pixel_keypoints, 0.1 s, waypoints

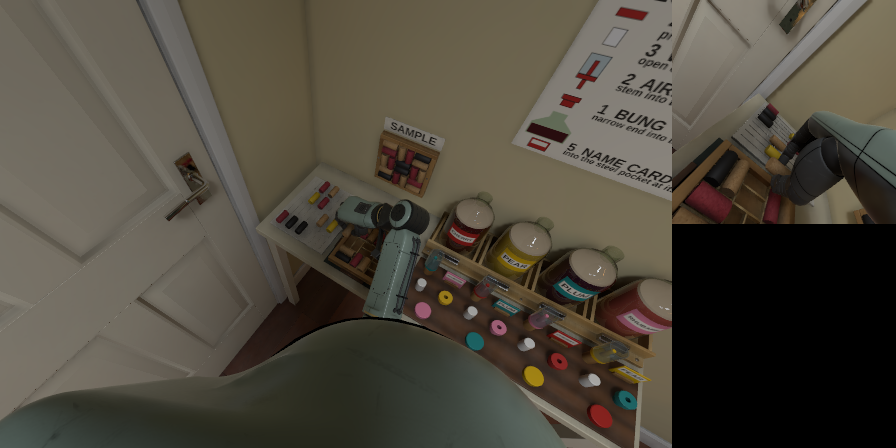R 40 13 886, -6 35 93, -81 -56 16, 7, tips 20 37 148, 21 73 150, 8 53 77, -13 50 68. Base. Head 21 55. Camera 802, 0 -57 -82

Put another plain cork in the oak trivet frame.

R519492504517516504511511502t501506499i501493498m500500500r500500500 B500500500 E501500
